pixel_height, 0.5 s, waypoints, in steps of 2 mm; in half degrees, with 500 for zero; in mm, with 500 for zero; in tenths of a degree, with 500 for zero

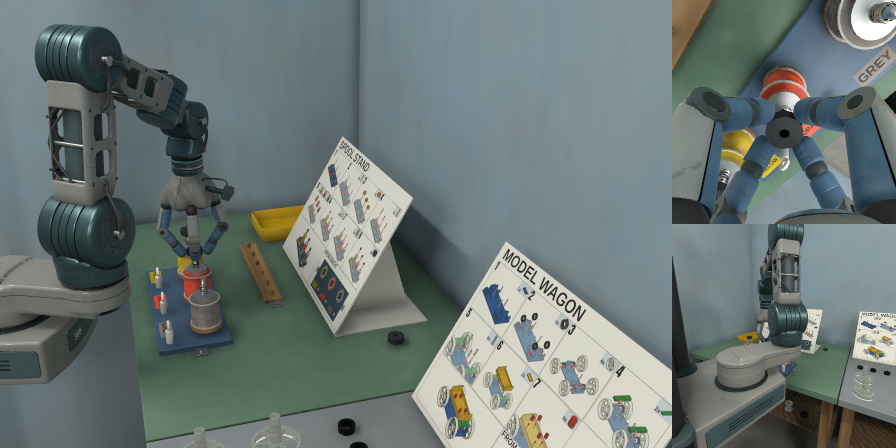R -282 613 1339, 0 100 0, -98 0 -21, 30, tips 0 -24 157, 24 0 157, 0 25 157, -24 0 158. Base. Camera 1544, 0 39 92, 100 0 0

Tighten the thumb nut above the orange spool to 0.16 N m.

R194247465500634500481t500513493i478500488m500477488r524500488
